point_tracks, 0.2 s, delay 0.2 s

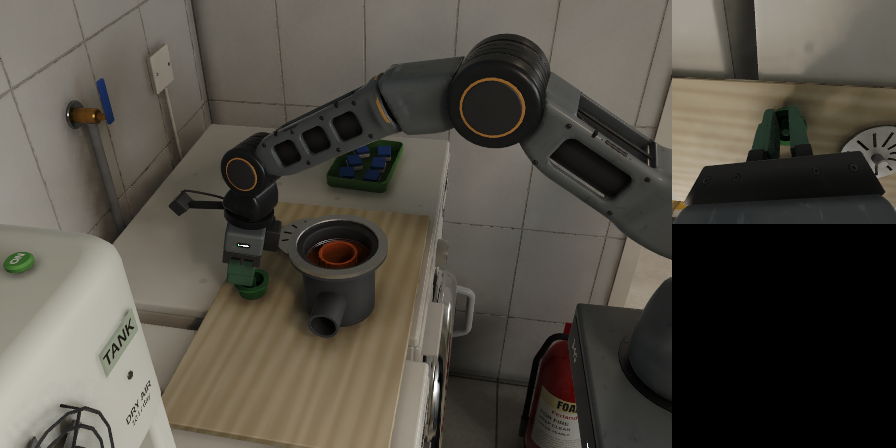R -143 72 961, -18 81 56, 0 -57 82, 15. Base. Camera 1511, -4 -81 -58
0: (248.9, 205.0, 0.893)
1: (238.9, 277.9, 0.947)
2: (241.6, 263.3, 0.975)
base: (0.000, 0.000, 0.000)

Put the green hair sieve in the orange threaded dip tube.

0: (248.2, 202.3, 0.891)
1: (239.0, 272.5, 0.950)
2: (240.6, 264.1, 0.967)
